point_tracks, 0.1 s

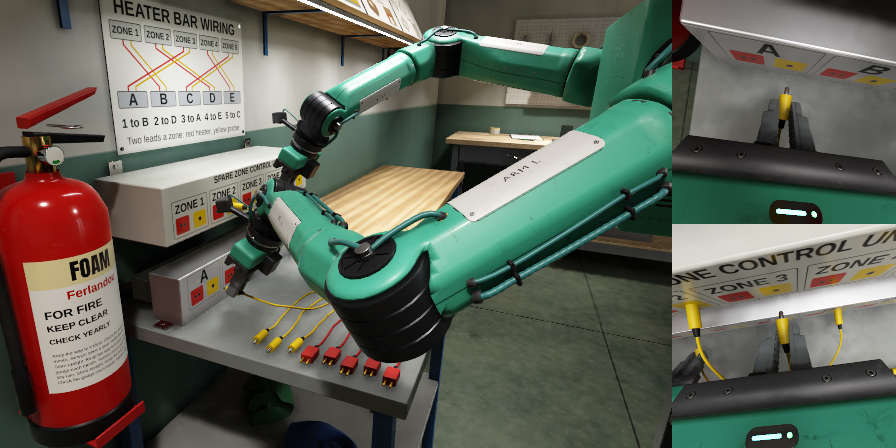R -128 -66 986, -48 76 44, 38 -27 88, 12. L -191 121 839, -49 75 45, 39 -27 88, 12. Base. Camera 424, 3 -95 -30
0: (302.2, 149.2, 0.934)
1: (274.5, 195.2, 0.972)
2: (281.6, 192.2, 1.000)
10: (260.9, 240.3, 0.786)
11: (240.0, 283.2, 0.853)
12: (230.1, 289.9, 0.825)
base: (0.000, 0.000, 0.000)

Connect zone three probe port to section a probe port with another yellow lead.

0: (294.8, 148.3, 0.938)
1: (269.0, 193.5, 0.982)
2: (273.5, 191.7, 1.000)
10: (253.1, 238.2, 0.790)
11: (231.2, 282.2, 0.853)
12: (224.8, 286.4, 0.835)
